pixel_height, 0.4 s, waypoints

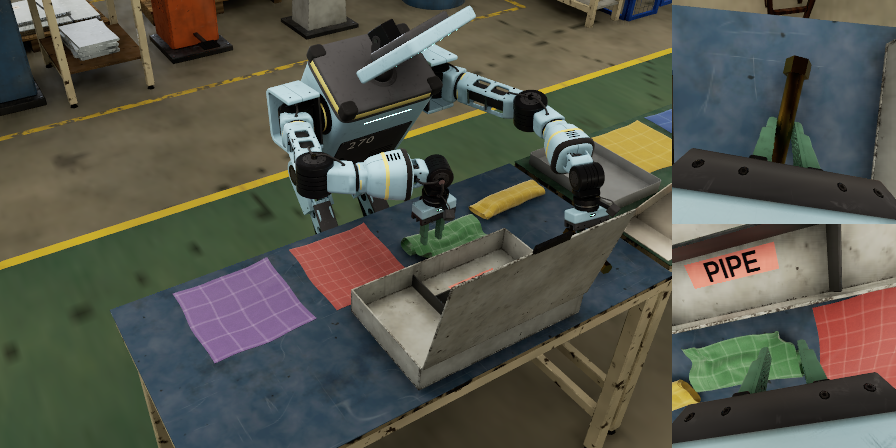R 247 1177 1485, 0 100 0, -86 0 -52, 38. L 680 1230 1494, 12 95 -30, -94 1 -35, 22. Base. Camera 1272, -1 61 80, 100 1 0

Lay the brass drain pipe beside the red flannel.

R429239091 L582237071500503500478
